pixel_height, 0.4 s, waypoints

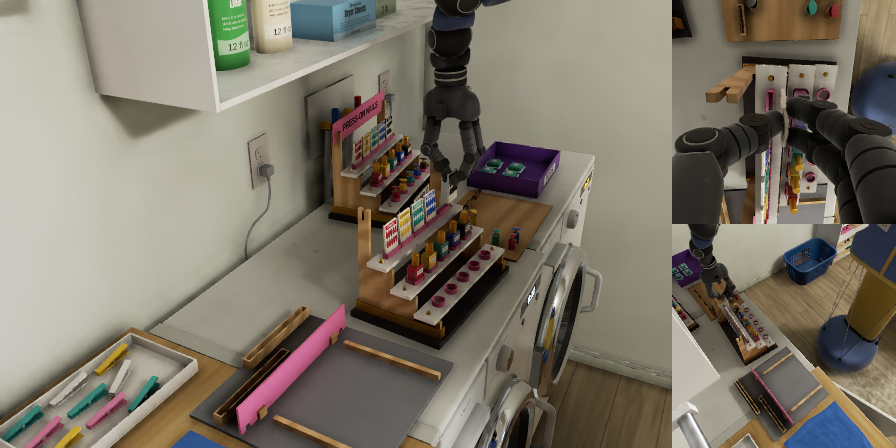R 213 502 1179, 6 100 -3, 81 -7 -58, 0, tips 0 -11 177, 15 11 178, -15 12 178. Camera 720, -2 46 89, 100 4 0

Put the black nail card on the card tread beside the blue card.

R443175211500500501500t500502499i500498500m500498500
